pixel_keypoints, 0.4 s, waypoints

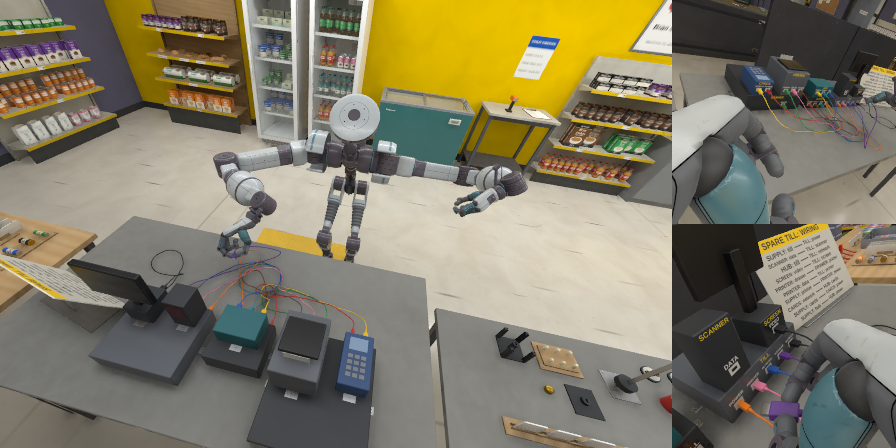R -413 137 1046, 1 100 0, -99 1 -12, 3, tips 25 41 133, 27 72 136, 9 56 79. L 525 -74 1146, -73 20 65, 45 -58 68, 10, tips 24 -37 133, 26 -80 135, 9 -54 93. Base. Camera 1013, 9 -74 -67

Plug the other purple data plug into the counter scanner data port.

R380537469376582476373580479t503523488i505478485m500500500 L646463500617470504616477496t499500500i500500500m500500500 B500500500
